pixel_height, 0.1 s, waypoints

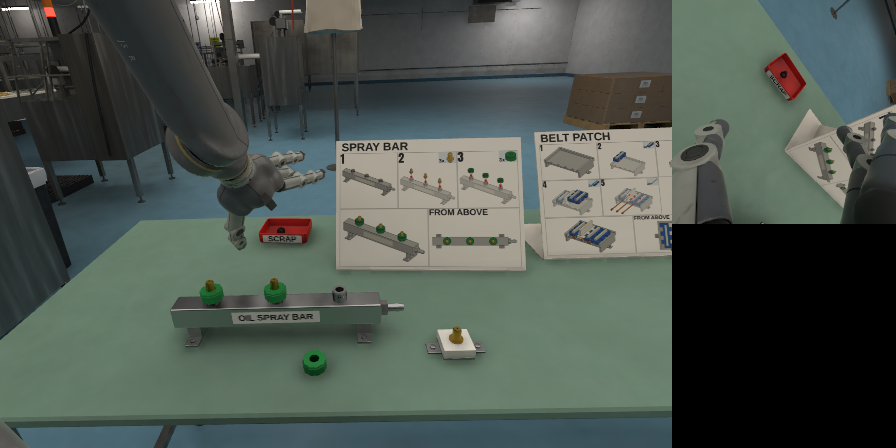R -147 289 698, 10 69 72, 69 -57 45, 149, tips 0 -88 177, 30 124 157, 0 85 179, -30 122 159. Base. Camera 458, -2 42 91, 100 4 0

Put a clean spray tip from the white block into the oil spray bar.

R281213169502512506483t500510499i500500501m500490499r500502498 B500500500
